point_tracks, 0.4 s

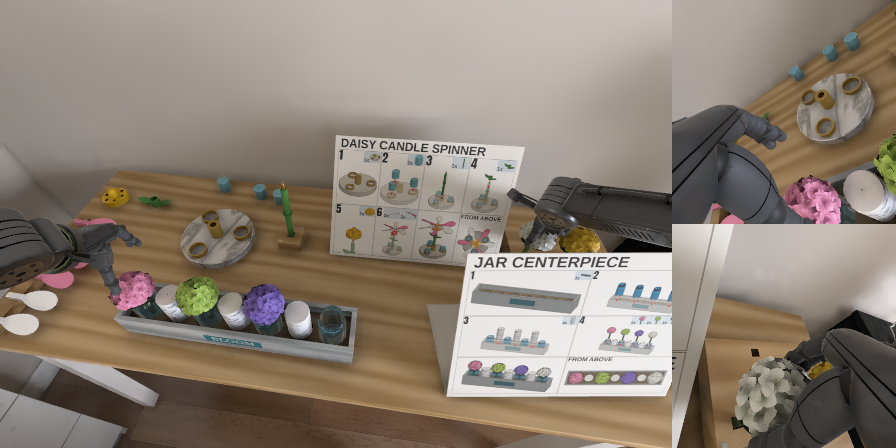R 463 25 717, 0 65 76, 80 -46 40, 63, tips 12 4 105, 20 79 106, 5 79 106, -9 33 48, -18 34 43. L -362 68 534, 0 65 76, 13 75 -65, 81, tips 12 10 103, 20 -86 105, 5 -88 105, -8 -34 55, -18 -33 50. Base. Head -6 49. Camera 673, 0 -66 -76
0: (565.2, 196.4, 0.627)
1: (526.2, 242.5, 0.701)
2: (545.6, 225.5, 0.734)
3: (0.012, 0.004, 0.105)
4: (0.020, 0.079, 0.106)
5: (0.005, 0.079, 0.106)
6: (-0.009, 0.033, 0.048)
7: (-0.018, 0.034, 0.043)
10: (80.2, 215.9, 0.443)
11: (114.1, 289.0, 0.501)
12: (132.2, 239.9, 0.566)
13: (0.012, 0.010, 0.103)
14: (0.020, -0.086, 0.105)
15: (0.005, -0.088, 0.105)
16: (-0.008, -0.034, 0.055)
17: (-0.018, -0.033, 0.050)
base: (0.000, 0.000, 0.000)
head: (-0.100, 0.854)

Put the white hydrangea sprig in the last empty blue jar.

0: (578.1, 166.4, 0.565)
1: (538.1, 219.8, 0.641)
2: (550.7, 203.5, 0.671)
3: (0.012, 0.015, 0.105)
4: (0.020, 0.074, 0.106)
5: (0.005, 0.072, 0.105)
6: (-0.009, 0.034, 0.048)
7: (-0.018, 0.035, 0.043)
10: (80.0, 216.0, 0.443)
11: (114.0, 289.0, 0.501)
12: (132.2, 240.0, 0.566)
13: (0.012, 0.010, 0.104)
14: (0.020, -0.088, 0.105)
16: (-0.008, -0.034, 0.054)
head: (-0.098, 0.854)
